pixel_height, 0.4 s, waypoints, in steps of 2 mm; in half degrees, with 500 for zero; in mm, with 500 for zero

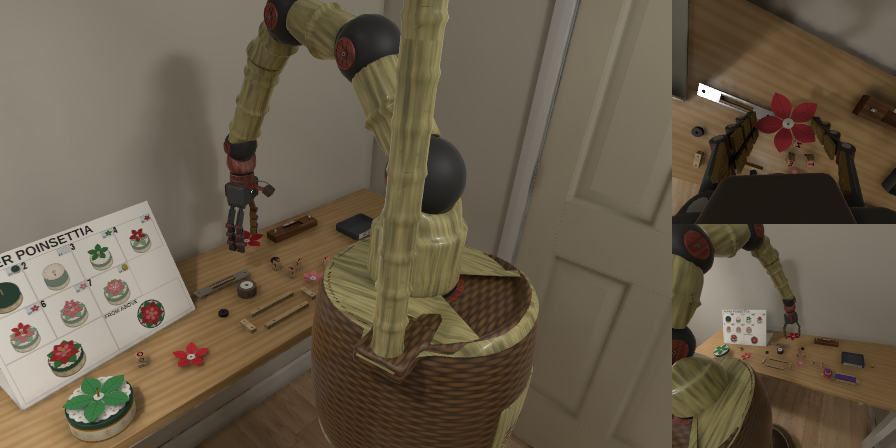R -229 708 1215, 0 100 1, 33 -1 94, 86. Camera 1612, 2 47 88, 100 -4 0

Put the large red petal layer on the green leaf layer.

R220257463499471499490
